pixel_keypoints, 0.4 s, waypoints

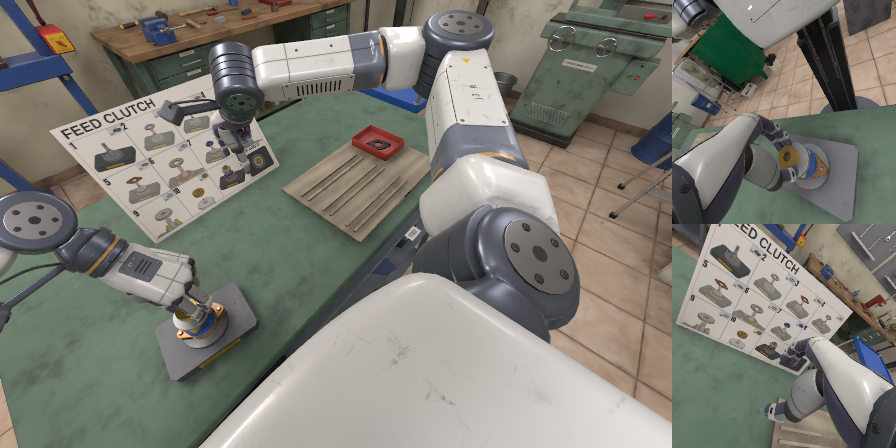R -222 -149 573, 0 62 78, -62 -62 49, 69, tips 15 5 124, 24 89 126, 6 89 125, -10 40 66, -22 39 60. L -258 146 438, 0 62 78, -99 -11 9, 30, tips 16 -23 125, 24 -68 126, 7 -68 125, -10 -43 55, -22 -42 50. Base. Camera 550, 0 -62 -78

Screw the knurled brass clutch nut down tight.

R382322500411416497392385502t500499500i500501500m500501500r500500500l501500499 L310575502331638472368610529t499506499i500492499m500493500r500501502l501501501 B500499500
